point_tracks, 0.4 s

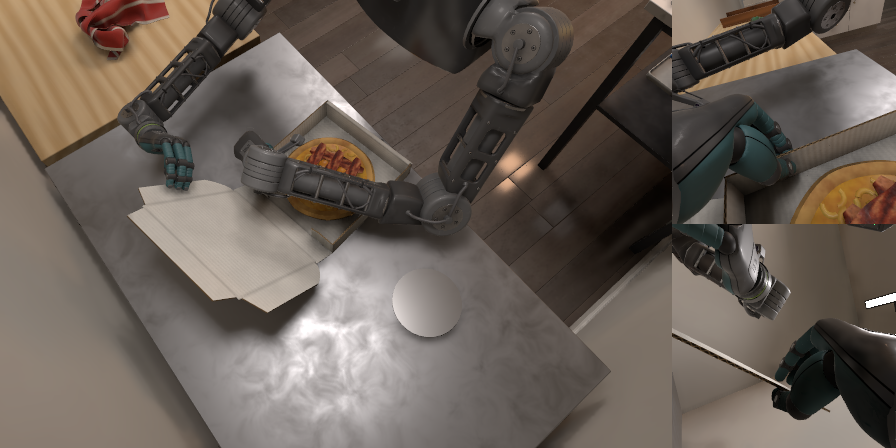R -307 -72 919, 21 95 -24, 66 -32 -68, 11, tips 16 36 122, 21 60 123, 4 65 124, -12 63 122. L -151 -154 1065, 23 12 96, 72 64 -26, 0, tips 16 -41 124, 22 -53 125, 5 -53 126, -12 -53 121. Base. Camera 1782, 0 -39 -92
0: (170.8, 131.1, 0.949)
1: (175.0, 189.1, 0.930)
2: (181.8, 183.2, 0.909)
3: (0.016, 0.036, 0.122)
4: (0.021, 0.060, 0.123)
5: (0.004, 0.065, 0.124)
6: (-0.012, 0.063, 0.122)
10: (246.4, 139.5, 0.949)
11: (271.5, 157.7, 1.063)
12: (265.4, 152.4, 1.068)
13: (0.016, -0.041, 0.124)
14: (0.022, -0.053, 0.125)
15: (0.005, -0.053, 0.126)
16: (-0.012, -0.053, 0.121)
base: (0.000, 0.000, 0.000)

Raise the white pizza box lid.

0: (173.1, 129.3, 0.959)
1: (177.8, 183.9, 0.927)
2: (182.8, 179.5, 0.914)
3: (0.018, 0.055, 0.115)
4: (0.021, 0.049, 0.120)
5: (0.004, 0.057, 0.122)
6: (-0.012, 0.059, 0.122)
10: (246.5, 139.6, 0.950)
11: (274.0, 160.0, 1.061)
12: (262.9, 150.3, 1.070)
13: (0.016, -0.029, 0.124)
14: (0.023, -0.067, 0.126)
15: (0.005, -0.065, 0.126)
16: (-0.012, -0.065, 0.122)
